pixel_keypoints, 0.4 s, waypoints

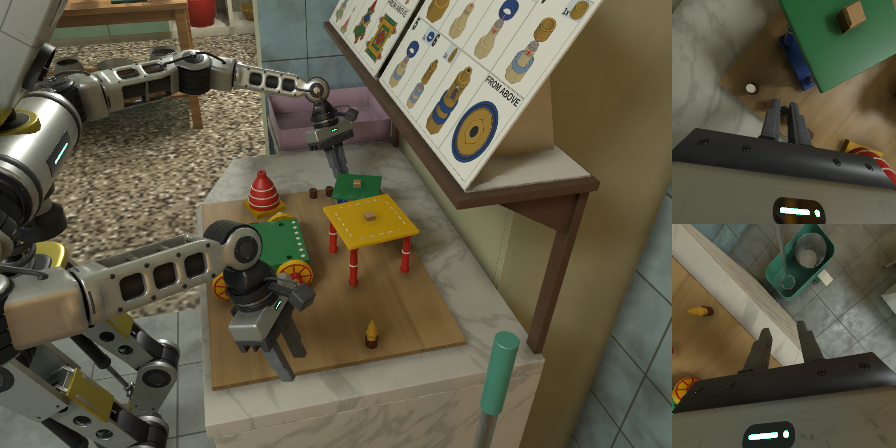R -64 200 811, 33 83 45, -32 55 -77, 36. L 12 -130 1394, 28 92 27, -75 39 -54, 12. Base. Camera 775, -1 -82 -58

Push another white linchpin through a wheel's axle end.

R423609500 L457366407466444409474441404
